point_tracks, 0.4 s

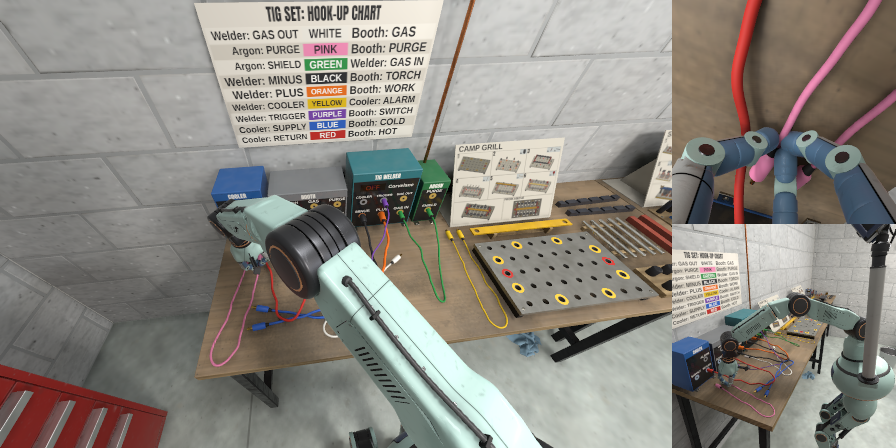R -261 128 802, 0 56 83, -100 1 -1, 1, tips 0 -13 146, 4 3 147, -5 5 142. Base. Head -8 46. Camera 685, 0 -69 -72
0: (244.8, 244.0, 0.703)
1: (259.0, 262.0, 0.802)
2: (252.5, 262.0, 0.802)
3: (0.000, -0.013, 0.146)
4: (0.004, 0.003, 0.147)
5: (-0.005, 0.005, 0.142)
base: (0.000, 0.000, 0.000)
head: (-0.138, 0.803)

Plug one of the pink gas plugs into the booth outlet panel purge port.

0: (240.3, 243.0, 0.684)
1: (254.5, 261.2, 0.784)
2: (248.2, 261.9, 0.782)
3: (0.000, -0.006, 0.144)
4: (-0.006, -0.004, 0.141)
5: (-0.005, 0.003, 0.142)
